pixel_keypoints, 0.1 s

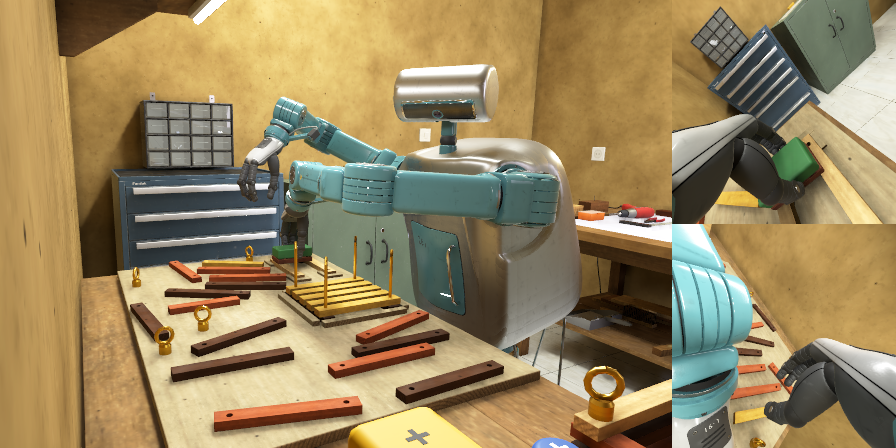R -177 -70 1179, -2 98 17, -67 12 -73, 36, tips 15 21 124, 22 72 126, 4 72 126. L -102 66 1246, -1 99 17, 46 16 -88, 43, tips 14 -17 124, 21 -75 126, 4 -76 125. Base. Camera 338, 1 -98 -18

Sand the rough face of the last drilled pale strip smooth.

R425379500435454502415456498t500500501i500500500m500500500 L463469497467544502459537491t502475495i500515497m500507498 B500500500
